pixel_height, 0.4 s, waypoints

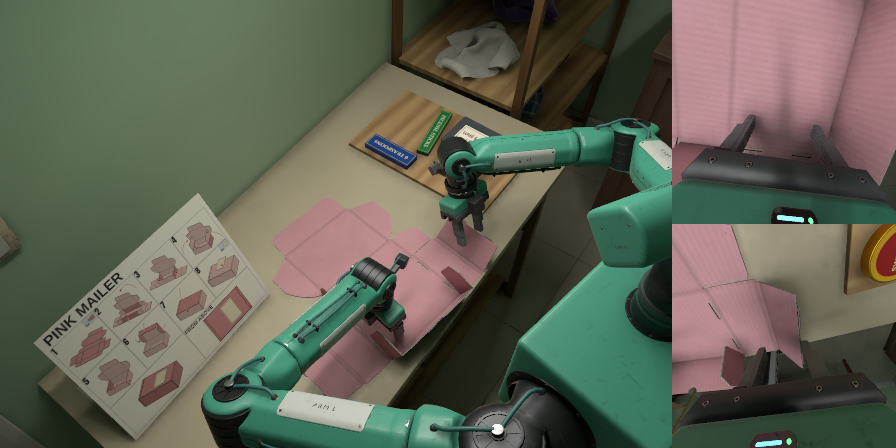R 237 1180 847, 20 94 -27, 73 4 69, 50. L 31 1237 657, 11 99 10, 67 0 -74, 82. Base. Camera 1253, -5 80 60, 100 6 0

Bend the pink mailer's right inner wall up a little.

R456231106494499502497 L383323005500500499500 B500500500
